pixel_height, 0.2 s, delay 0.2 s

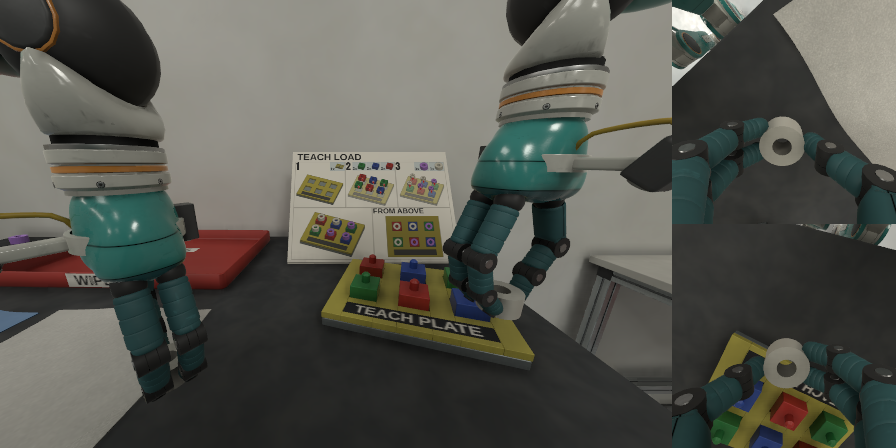R 158 116 191, -2 100 0, -96 -1 -26, 27, tips 0 -22 145, 12 23 146, -12 21 146. L -152 165 161, 1 100 0, -76 1 64, 27, tips 0 23 145, 12 -21 146, -12 -22 147. Base. Head 5 15. Camera 234, 0 26 97, 100 0 0

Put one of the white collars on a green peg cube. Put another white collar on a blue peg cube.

R457259117500523500485t500517493i500485495m500487495 L169332089500498500485t500483494i500513496m500513496 B500500500
